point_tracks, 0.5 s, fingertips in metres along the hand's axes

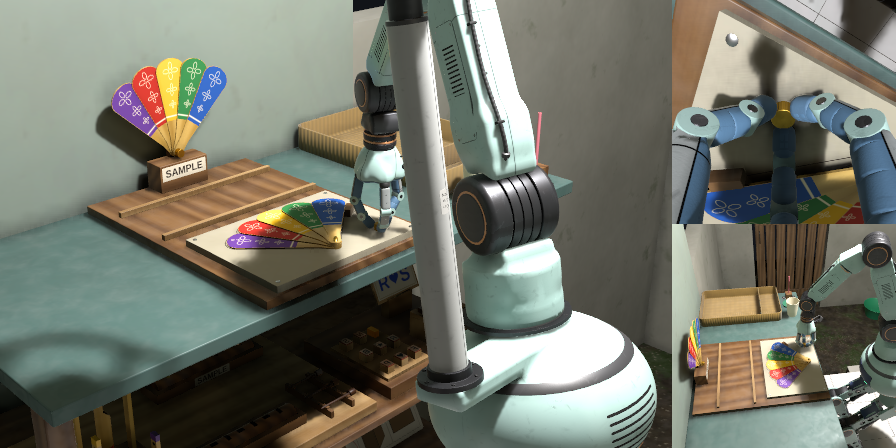R 81 -4 1805, 1 91 41, -75 28 -60, 14, tips 0 -15 147, 12 7 147, -14 8 147. Base. Camera 773, -1 -92 -40
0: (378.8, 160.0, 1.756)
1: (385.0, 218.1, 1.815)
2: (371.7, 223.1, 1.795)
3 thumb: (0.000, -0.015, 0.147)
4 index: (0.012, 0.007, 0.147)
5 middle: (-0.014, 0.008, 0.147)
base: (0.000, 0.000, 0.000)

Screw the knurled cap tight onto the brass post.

0: (378.8, 157.2, 1.754)
1: (382.4, 216.5, 1.809)
2: (374.5, 219.5, 1.797)
3 thumb: (0.000, -0.010, 0.144)
4 index: (0.006, 0.004, 0.144)
5 middle: (-0.008, 0.005, 0.143)
